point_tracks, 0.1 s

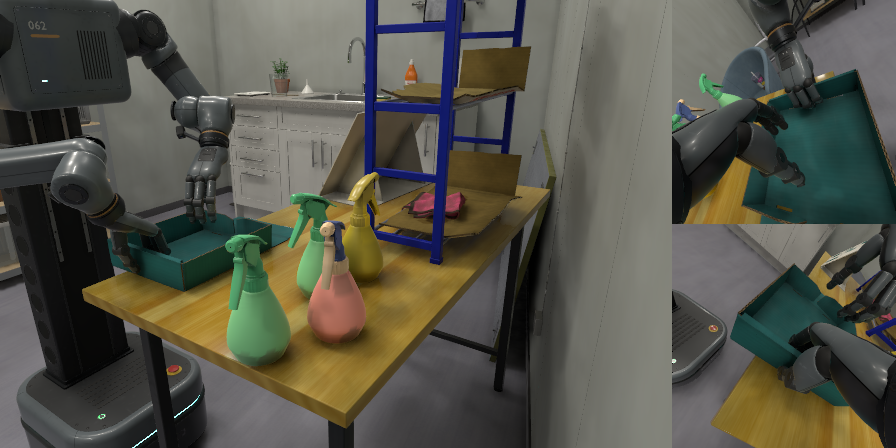R -396 88 933, -6 96 28, 55 -20 81, 4, tips 18 48 119, 26 68 124, 6 70 123, -15 70 120. L -286 -30 1024, 1 94 35, 6 -35 94, 71, tips 17 -3 126, 27 -89 125, 6 -92 124, -17 -92 121. Base. Camera 413, -1 -94 -34
0: (131.2, 209.0, 0.899)
1: (129.4, 269.2, 0.923)
2: (140.4, 265.8, 0.943)
3: (0.018, 0.048, 0.119)
4: (0.026, 0.068, 0.124)
5: (0.006, 0.070, 0.123)
6: (-0.015, 0.070, 0.120)
10: (197.1, 154.4, 0.982)
11: (209.7, 202.6, 1.067)
12: (196.2, 216.0, 0.982)
13: (0.017, -0.003, 0.126)
14: (0.027, -0.089, 0.125)
15: (0.006, -0.092, 0.124)
16: (-0.017, -0.092, 0.121)
base: (0.000, 0.000, 0.000)

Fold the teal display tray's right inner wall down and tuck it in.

0: (131.2, 209.0, 0.899)
1: (130.3, 269.0, 0.925)
2: (139.5, 266.1, 0.941)
3: (0.021, 0.066, 0.109)
4: (0.025, 0.052, 0.119)
5: (0.006, 0.063, 0.121)
6: (-0.015, 0.066, 0.119)
10: (195.9, 157.9, 0.982)
11: (208.1, 206.4, 1.062)
12: (195.6, 219.0, 0.984)
13: (0.017, -0.004, 0.123)
14: (0.027, -0.084, 0.125)
15: (0.006, -0.084, 0.124)
16: (-0.016, -0.083, 0.121)
